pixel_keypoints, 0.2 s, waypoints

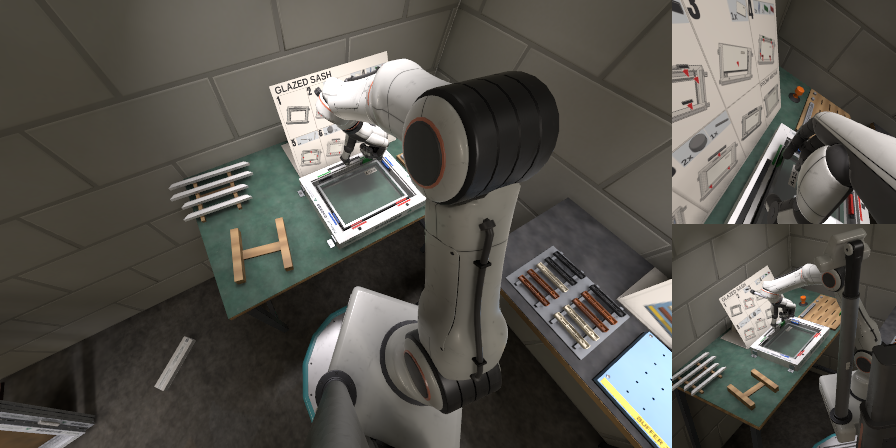R 77 -231 840, -12 47 88, 86 -38 33, 42, tips 21 22 172, 21 109 173, 9 62 105, -14 57 93, -31 56 84. Base. Camera 698, 0 -49 -87

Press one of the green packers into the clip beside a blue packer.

R529361514513407510530398514t500499500i500502501m500500500r500500500l501499500 B500500500
